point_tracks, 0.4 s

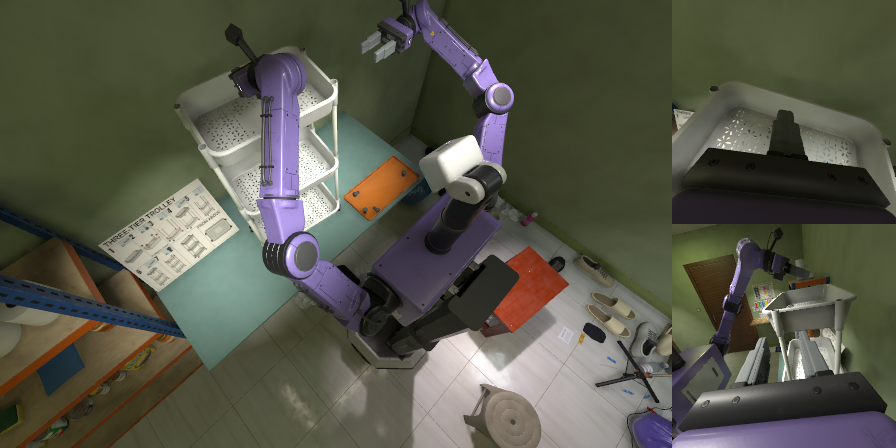R 98 -483 842, -73 64 -26, -69 -65 32, 42. L -229 -352 709, -61 -37 70, 72 -63 29, 0. Base. Camera 1259, -2 -44 -90
0: (398.6, 30.7, 0.874)
1: (378.0, 55.9, 0.832)
2: (362.0, 45.6, 0.852)
10: (260.0, 75.3, 0.625)
11: (241.3, 71.8, 0.712)
12: (234.4, 76.0, 0.706)
base: (0.000, 0.000, 0.000)

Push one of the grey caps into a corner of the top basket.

0: (408.9, 64.1, 0.978)
1: (389.6, 87.0, 0.937)
2: (375.7, 76.4, 0.956)
10: (259.7, 75.6, 0.625)
11: (241.0, 72.0, 0.712)
12: (234.1, 76.2, 0.706)
